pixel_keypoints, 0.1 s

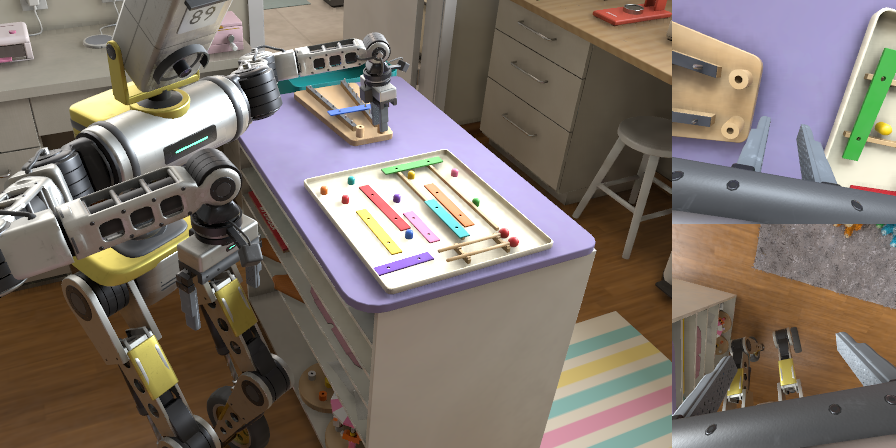R -164 110 1056, -2 82 58, -62 44 -65, 110. L 114 -260 1863, 8 78 62, 41 54 -74, 31. Base. Camera 1719, 2 -82 -58

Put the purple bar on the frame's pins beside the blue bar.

R382511500 L546302473552373473543361474 B500500500
